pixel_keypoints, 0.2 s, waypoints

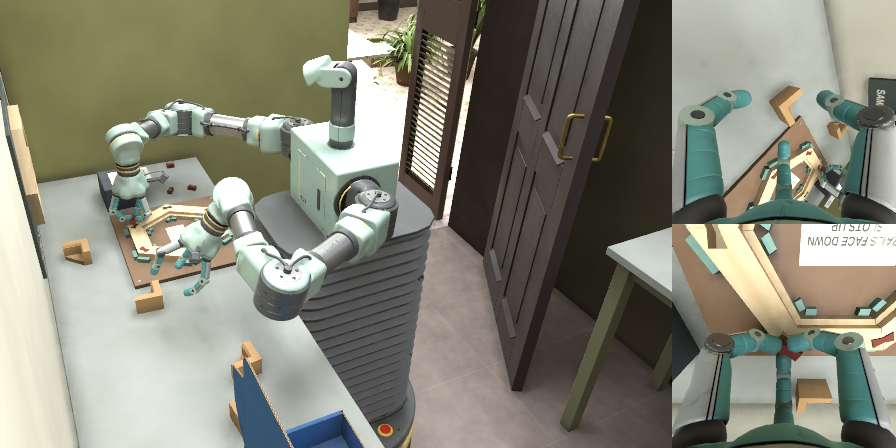R -553 -11 1727, -6 84 54, -6 54 -84, 8, tips 0 -11 132, 11 6 132, -11 6 132. L -365 115 1423, -62 72 33, -68 -28 -68, 83, tips 0 49 146, 43 -25 146, -43 -25 147. Base. Camera 1013, 5 -84 -55

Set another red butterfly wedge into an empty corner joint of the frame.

R295436500301490498299496502t500501500i491499495m508499495 L368518500320566502357581498t500500500i500500500m500500500 B500500500
